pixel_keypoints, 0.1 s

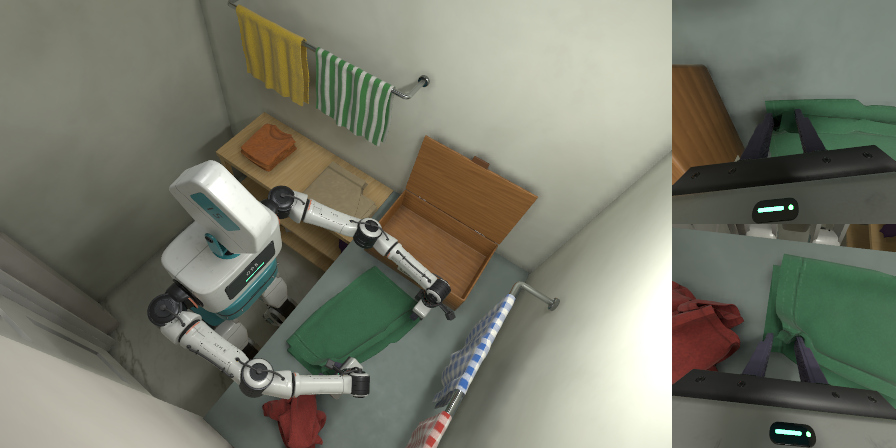R -30 516 1407, -38 18 91, 66 -63 40, 40. L 312 339 1535, -9 47 88, -67 63 -41, 40. Base. Camera 2303, 5 -51 -86

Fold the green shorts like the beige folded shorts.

R503722489486727490497707491 L590614491577638491586621491
